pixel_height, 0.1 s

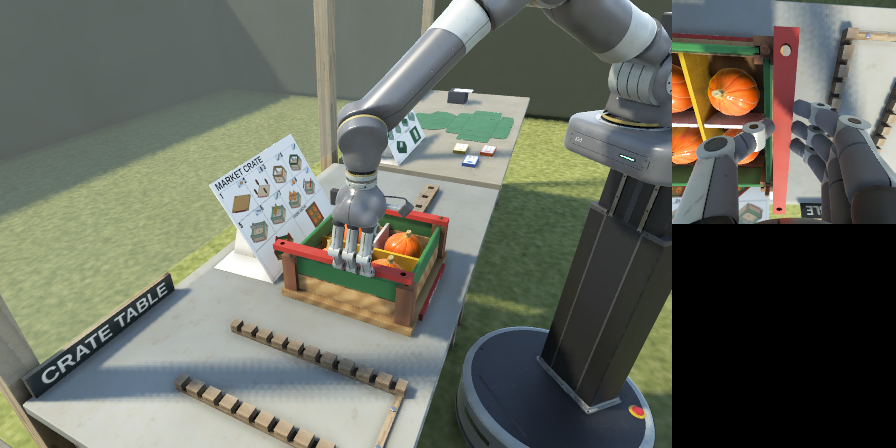R 41 500 701, 0 100 -2, -45 -2 -89, 21, tips 0 -25 176, 30 19 178, 0 20 178, -30 20 178. Base. Camera 677, -1 51 86, 100 2 0

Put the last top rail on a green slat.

R359260175499500501485t500514496i500493497m500494498r500493497 B500500500
